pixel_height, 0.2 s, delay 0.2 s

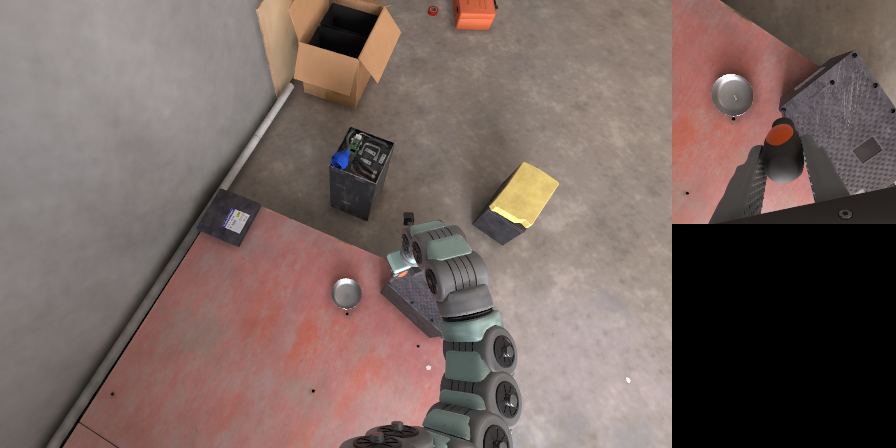R 181 888 217, 0 100 0, 93 0 37, 34. Base. Head -26 69. Camera 1288, 0 93 36, 100 0 0

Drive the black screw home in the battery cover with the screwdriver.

R402267400500405499491 B500500500
